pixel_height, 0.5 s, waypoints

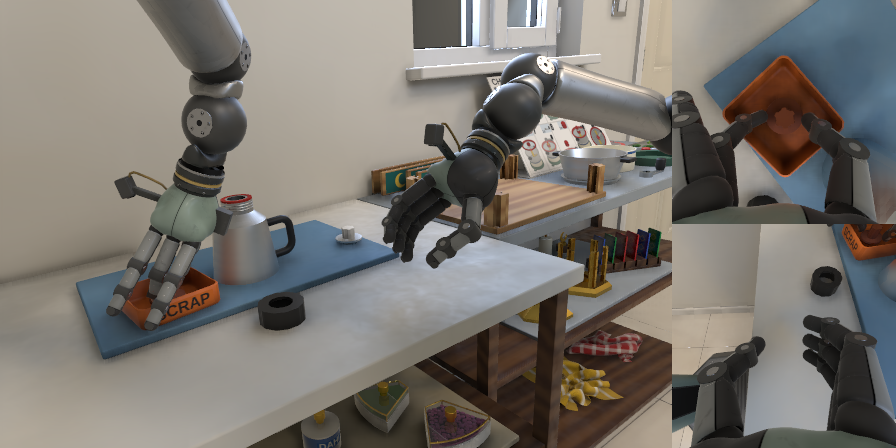R 89 212 561, -63 65 -43, -57 -2 82, 44, tips 0 -32 145, 23 30 147, 0 30 147, -23 30 147. L -249 250 586, -42 91 3, 9 1 100, 39, tips 0 30 145, 23 -98 133, 0 -27 146, -23 -97 134. Base. Camera 293, -2 29 96, 100 8 0

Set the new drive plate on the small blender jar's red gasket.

R418247081500500500501t500501500i500500500m500500500r500500500 L178258081500503500499t500499500i500496496m500499500r500495495 B500500500
